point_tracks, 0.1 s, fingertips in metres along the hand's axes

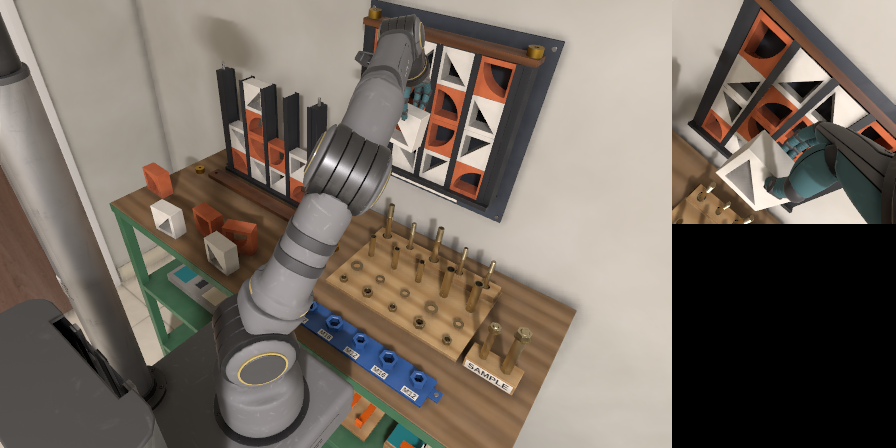R 151 -231 904, -6 68 73, 63 -54 56, 35, tips 13 23 104, 17 70 105, 4 70 105. Base. Camera 1599, 4 -78 -63
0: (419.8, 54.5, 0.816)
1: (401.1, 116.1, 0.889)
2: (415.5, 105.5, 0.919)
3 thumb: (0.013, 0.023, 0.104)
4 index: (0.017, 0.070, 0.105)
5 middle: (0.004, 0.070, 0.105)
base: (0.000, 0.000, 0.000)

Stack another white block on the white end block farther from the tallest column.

0: (420.5, 54.1, 0.815)
1: (403.7, 114.3, 0.891)
2: (414.2, 106.6, 0.913)
3 thumb: (0.015, 0.044, 0.097)
4 index: (0.017, 0.056, 0.103)
5 middle: (0.004, 0.063, 0.104)
base: (0.000, 0.003, 0.000)
